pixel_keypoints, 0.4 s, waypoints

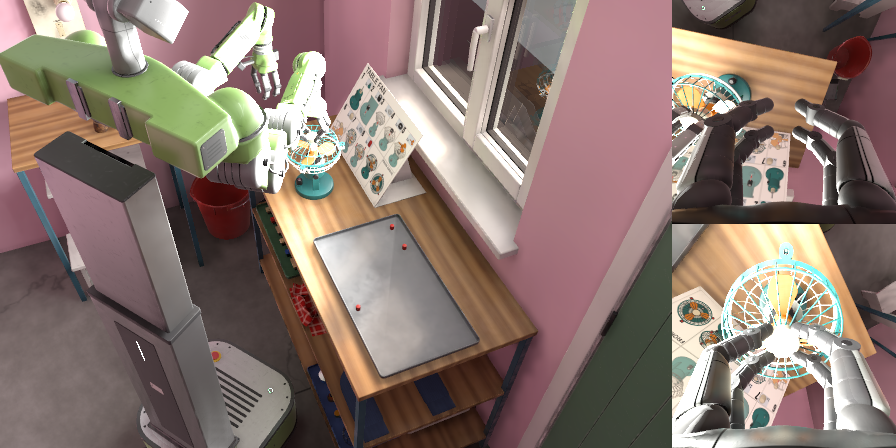R -76 -282 1976, 0 67 74, -97 -17 16, 18, tips 19 -19 145, 18 15 146, -18 16 145, -18 -19 146. L -222 -426 2006, 0 68 74, -51 -63 58, 23, tips 18 19 146, 18 -20 147, -18 -20 146, -18 19 146. Base. Camera 1486, 0 -68 -74

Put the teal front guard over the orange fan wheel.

R474325505479371505472369504t500508497i500485494m500488496r500517494 L427252500t500499500i500499500m500500500 B500500500
